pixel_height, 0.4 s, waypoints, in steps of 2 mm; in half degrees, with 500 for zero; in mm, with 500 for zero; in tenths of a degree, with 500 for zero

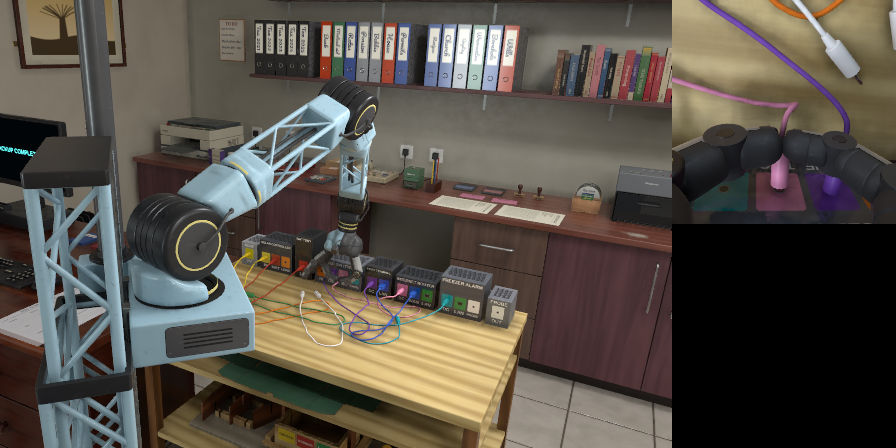R 33 724 1648, -12 99 1, -91 -11 39, 0, tips 0 -13 159, 30 104 172, 0 8 161, -30 104 172. Base. Camera 1565, 1 31 95, 100 -4 0

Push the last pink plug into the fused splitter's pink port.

R338278423502499499500t500509494i500505497m500486491r500504497 B500500500
